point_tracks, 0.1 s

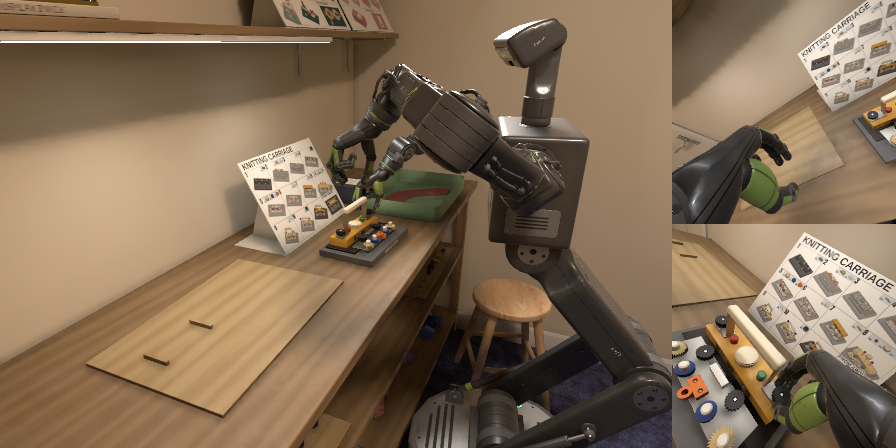R 105 -46 1452, -1 99 17, -100 -2 6, 19, tips 15 30 124, 24 63 125, 6 65 125, -10 40 63, -21 39 57. L 38 -99 981, 2 93 37, 95 9 -29, 31, tips 15 -23 124, 24 -69 125, 6 -70 125, -10 -40 66, -21 -39 60. Base. Camera 574, -1 -93 -37
0: (368.1, 171.6, 1.432)
1: (373.5, 208.9, 1.451)
2: (361.3, 208.8, 1.453)
3: (0.015, 0.030, 0.124)
4: (0.024, 0.063, 0.125)
5: (0.006, 0.065, 0.125)
6: (-0.010, 0.040, 0.063)
7: (-0.021, 0.039, 0.057)
10: (351.9, 122.0, 0.937)
11: (363.9, 178.3, 0.973)
12: (341.2, 176.9, 0.988)
13: (0.015, -0.023, 0.124)
14: (0.024, -0.069, 0.125)
15: (0.006, -0.070, 0.125)
16: (-0.010, -0.040, 0.066)
17: (-0.021, -0.039, 0.060)
base: (0.000, 0.000, 0.000)

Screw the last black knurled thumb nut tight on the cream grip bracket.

0: (371.0, 171.8, 1.429)
1: (371.3, 209.4, 1.447)
2: (364.1, 208.5, 1.456)
3: (0.016, 0.040, 0.122)
4: (0.023, 0.057, 0.123)
5: (0.006, 0.058, 0.123)
6: (-0.010, 0.040, 0.060)
7: (-0.020, 0.039, 0.054)
10: (352.1, 121.9, 0.936)
11: (364.1, 178.3, 0.973)
12: (341.4, 176.9, 0.988)
15: (0.006, -0.070, 0.124)
